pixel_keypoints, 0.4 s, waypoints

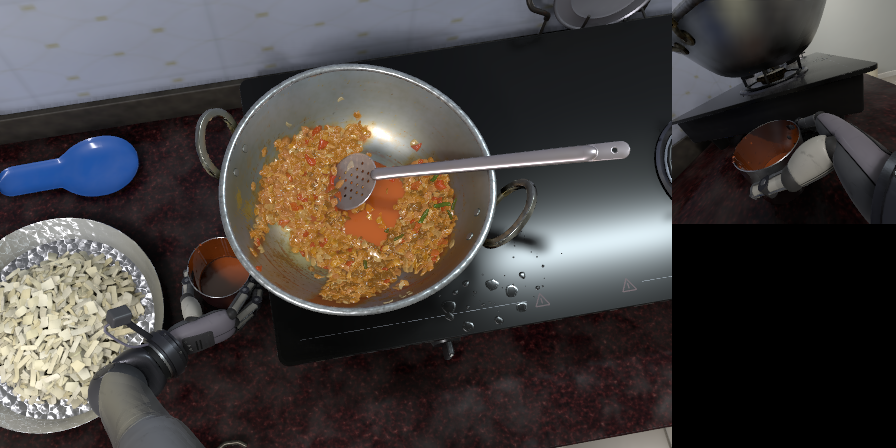R -155 73 971, 7 -73 68, 100 6 -3, 79, tips 12 -7 104, 17 87 105, 3 82 105, -11 81 102. Camera 1000, -1 -36 -93

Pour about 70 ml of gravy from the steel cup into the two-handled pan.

R374691518360579517421585517t500532501i500488503m501491500r500494501
